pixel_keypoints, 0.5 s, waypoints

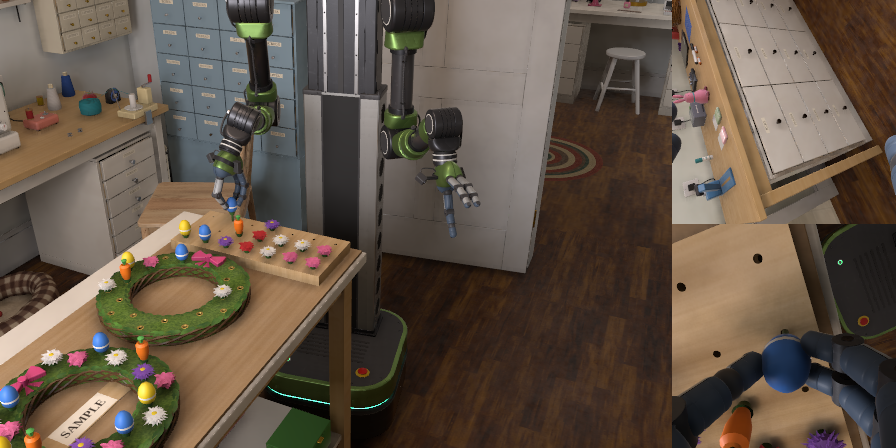R -292 -60 1901, 0 88 47, 62 -37 69, 22, tips 0 -20 145, 12 19 146, -12 19 146. L 297 -16 1618, 21 87 -44, -14 47 87, 126, tips 0 75 145, 12 -74 147, -12 -74 147. Base. Camera 1795, 0 -88 -47

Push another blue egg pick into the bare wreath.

R390383452389448456397443451t500513496i500491497m500491497 L609425500615510500633465500
